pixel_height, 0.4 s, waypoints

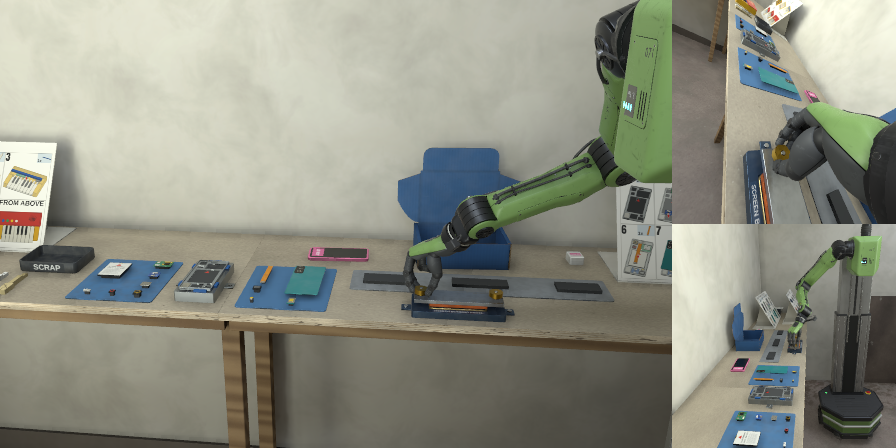R 187 625 1339, -4 100 6, -75 -7 66, 19, tips 15 30 124, 25 64 125, 5 65 125, -10 41 63. Base. Camera 675, 0 34 94, 100 0 0

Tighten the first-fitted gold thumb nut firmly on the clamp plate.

R420287050492546497485t504534484i496481493m500482492r500500496 B500500500
